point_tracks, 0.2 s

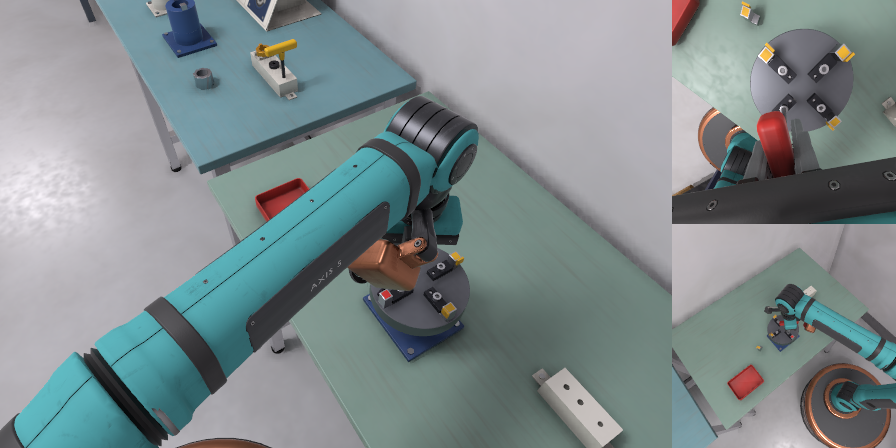R 101 54 699, 0 62 78, 100 3 -3, 17. Camera 779, 0 -62 -78
0: (415.9, 206.2, 0.605)
1: (392.3, 260.0, 0.699)
2: (418.2, 260.8, 0.698)

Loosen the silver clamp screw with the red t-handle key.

0: (415.6, 207.0, 0.606)
1: (398.2, 261.6, 0.699)
2: (411.9, 260.4, 0.701)
